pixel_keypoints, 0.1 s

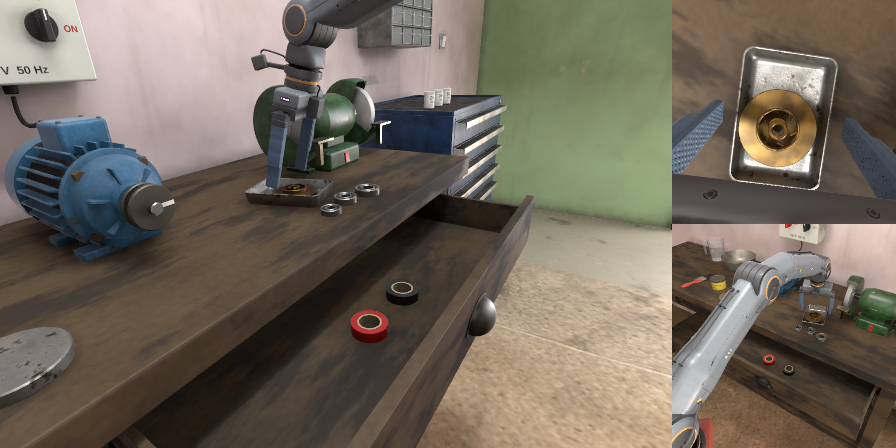R -98 -107 765, -20 87 44, 30 -38 88, 128. Camera 409, -5 -92 -39

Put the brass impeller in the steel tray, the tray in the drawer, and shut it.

R460337502435438502465411501
